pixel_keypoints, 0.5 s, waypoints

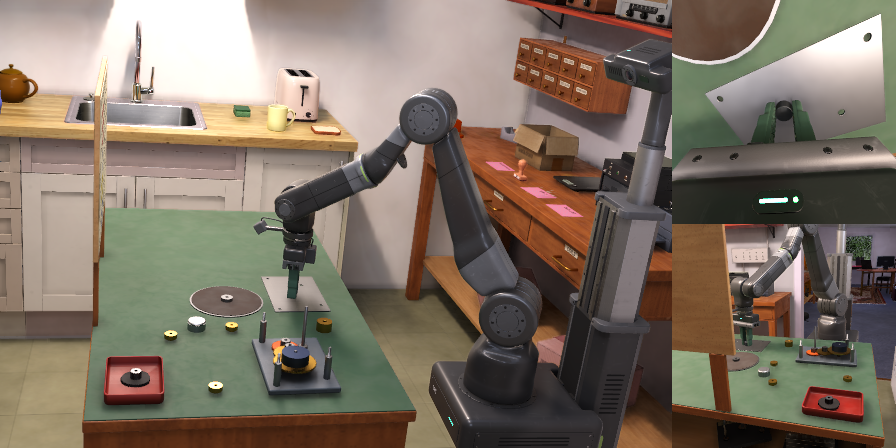R -100 154 1963, -10 94 32, 7 -31 95, 19. Base. Camera 798, 10 -94 -32

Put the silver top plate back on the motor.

R462495480457574484458567478 B500500500
